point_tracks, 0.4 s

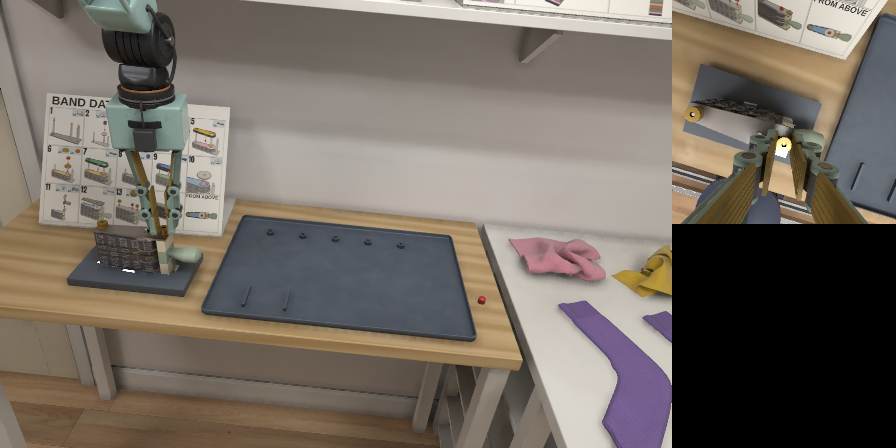R -335 -6 955, -8 85 52, 99 0 14, 18. Base. Camera 644, 8 -85 -52
0: (154.7, 163.0, 0.893)
1: (151.5, 219.8, 0.952)
2: (172.0, 219.8, 0.957)
base: (0.000, 0.000, 0.000)

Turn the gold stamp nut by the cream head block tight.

0: (154.8, 163.5, 0.893)
1: (147.4, 220.2, 0.951)
2: (176.0, 220.2, 0.959)
